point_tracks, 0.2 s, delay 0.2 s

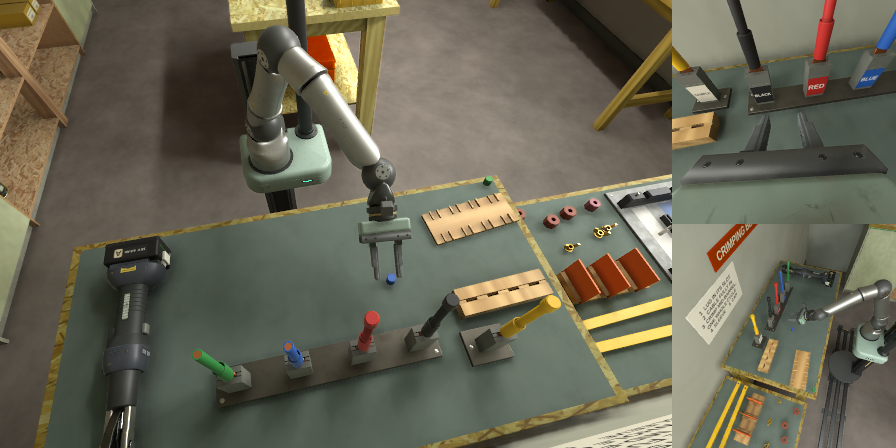R 118 111 789, 10 100 1, -99 10 -7, 39. Base. Camera 1938, 1 -53 -85
0: (382.0, 219.2, 0.788)
1: (400.0, 270.8, 0.791)
2: (374.2, 273.6, 0.786)
base: (0.000, 0.000, 0.000)

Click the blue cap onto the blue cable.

0: (388.7, 222.1, 0.854)
1: (404.5, 270.1, 0.856)
2: (380.5, 272.2, 0.853)
